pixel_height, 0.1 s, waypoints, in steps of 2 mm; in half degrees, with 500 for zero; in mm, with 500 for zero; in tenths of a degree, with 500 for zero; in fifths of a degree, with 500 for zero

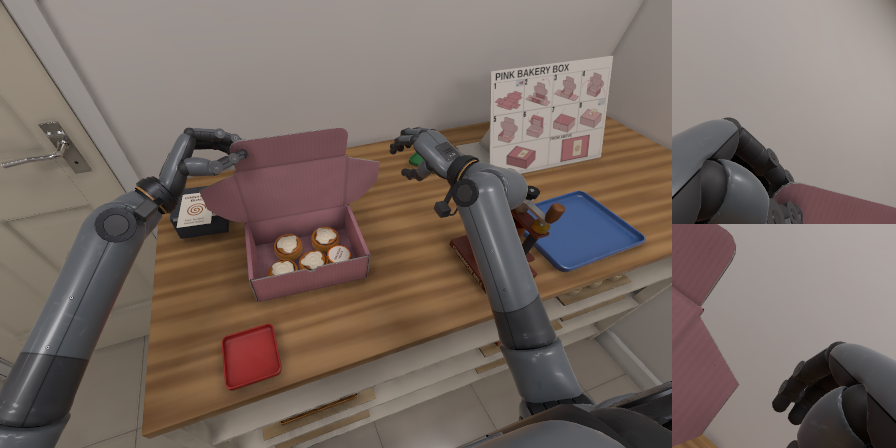R 146 408 570, -38 70 61, -37 -72 59, 36, tips 17 20 123, 26 73 124, 6 73 124, -15 74 121. L -171 316 468, 87 24 44, 21 62 -76, 0, tips 19 -41 123, 24 -57 125, 6 -51 124, -13 -48 121. Base. Head -17 47. Camera 1467, 0 73 68, 100 0 0

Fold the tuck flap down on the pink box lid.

R401159529500499500499t500500500i500499500m500499500r500500500 L241162567533501510500t500476489i498522490m500509495r500500500 B501500500 E500500
